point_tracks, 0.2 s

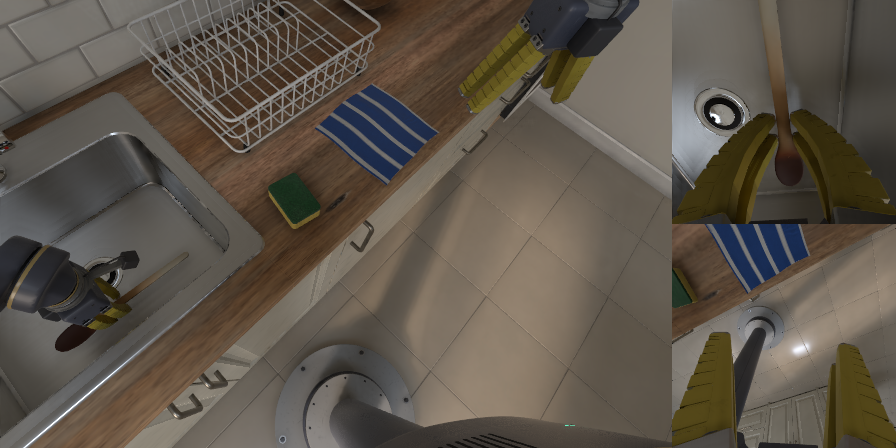R 253 -183 485, -11 41 91, 96 -18 20, 110. L -439 164 657, -11 41 91, 70 68 -22, 17. Camera 1495, 11 -41 -91
0: (571.0, 17.9, 0.377)
1: (469.5, 102.4, 0.472)
2: (546.2, 93.1, 0.498)
10: (76.4, 292.8, 0.548)
11: (117.7, 313.3, 0.653)
12: (107.2, 299.3, 0.661)

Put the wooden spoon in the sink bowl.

0: (571.1, 18.0, 0.377)
1: (469.6, 102.4, 0.472)
2: (546.3, 93.1, 0.498)
10: (84.9, 296.8, 0.572)
11: (122.9, 315.1, 0.677)
12: (113.5, 302.7, 0.685)
